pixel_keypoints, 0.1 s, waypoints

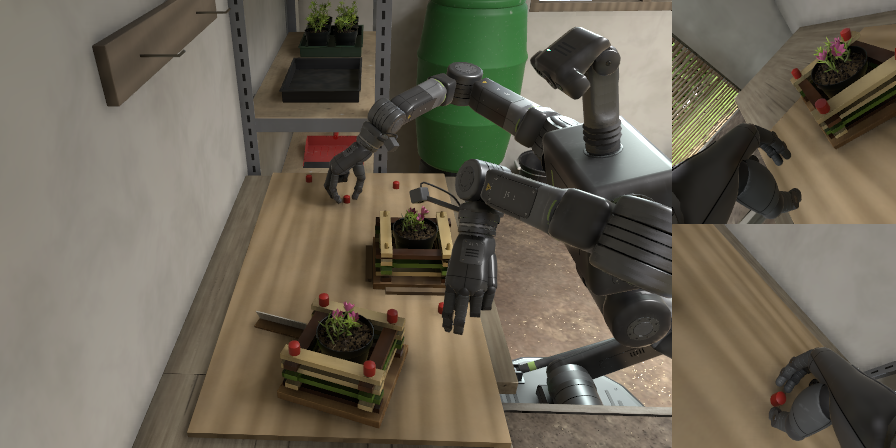R 26 -71 1387, 2 85 53, -97 13 -18, 27, tips 15 26 124, 23 68 125, 6 68 126, -10 40 66, -21 39 60. L 199 151 908, 3 85 53, 30 -51 80, 39, tips 15 -19 125, 23 -74 126, 6 -73 125, -10 -40 66, -21 -39 60. Base. Camera 709, -2 -85 -53

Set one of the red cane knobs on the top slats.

R508392500516455500501459501t500503500i500496500m500495499r500501499l500500500 L625546499620619497616650502t500500499i500502500m500501500r500500500l500500500 B500500500
